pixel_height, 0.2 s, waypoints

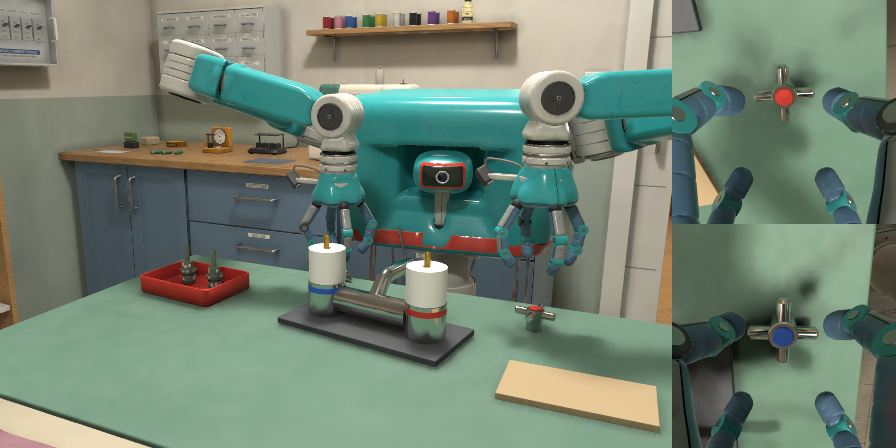R 3 264 966, 0 100 1, 97 0 24, 65, tips 0 -39 123, 40 0 123, 0 39 123, -39 0 123. L 276 234 802, 1 100 -1, -10 1 100, 65, tips 0 39 123, 40 0 123, 0 -39 123, -39 0 123. Base. Camera 338, 0 23 97, 100 0 0

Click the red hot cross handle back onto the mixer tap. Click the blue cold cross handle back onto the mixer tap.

R337253065500500500501t500501500i501500500m500500500r500500500 L537284065500494500501t500500500i500500500m500500500r500500500 B500500500
